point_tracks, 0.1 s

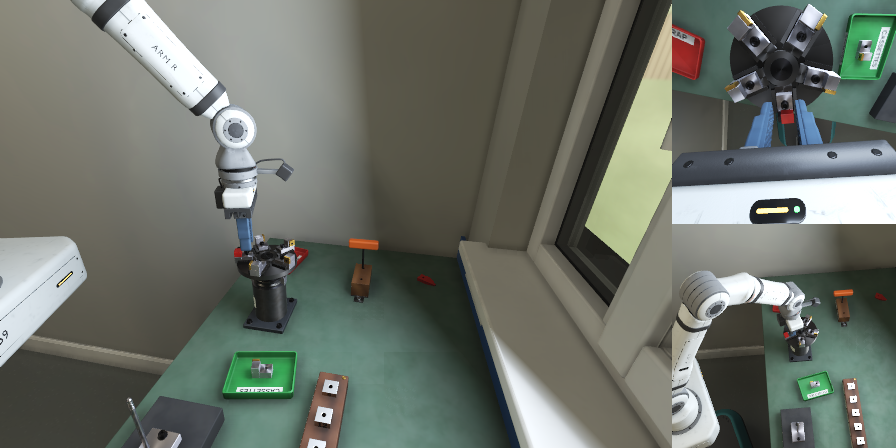R -181 33 659, -1 90 43, 13 43 -89, 24. Base. Camera 514, 2 -90 -43
0: (238.8, 182.9, 0.607)
1: (246.9, 234.4, 0.678)
2: (244.3, 244.7, 0.639)
base: (0.000, 0.000, 0.000)

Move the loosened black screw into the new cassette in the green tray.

0: (239.9, 187.6, 0.610)
1: (247.8, 238.4, 0.682)
2: (245.2, 248.9, 0.642)
base: (0.000, 0.000, -0.001)
